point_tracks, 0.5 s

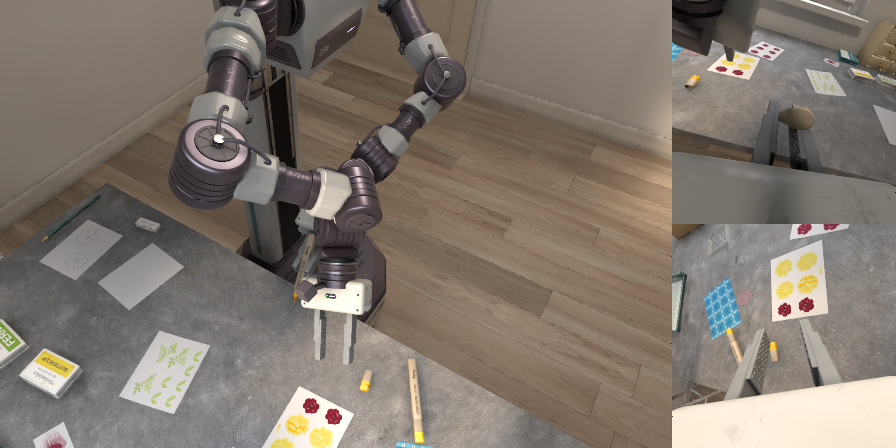R -3 229 873, -4 100 5, -92 -6 39, 40. L -68 94 985, -43 81 -39, -89 -31 34, 14. Camera 871, -1 -68 -73
0: (335.7, 288.6, 0.867)
1: (349.6, 362.4, 0.862)
2: (316.7, 356.8, 0.885)
10: (326.8, 221.2, 1.031)
11: (291.1, 269.6, 0.990)
12: (306.7, 275.8, 0.979)

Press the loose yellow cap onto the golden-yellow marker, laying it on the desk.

0: (380.2, 302.6, 0.889)
1: (380.1, 377.2, 0.874)
2: (346.1, 366.8, 0.887)
10: (326.7, 220.5, 1.032)
11: (296.8, 272.4, 0.993)
12: (301.1, 271.5, 0.976)
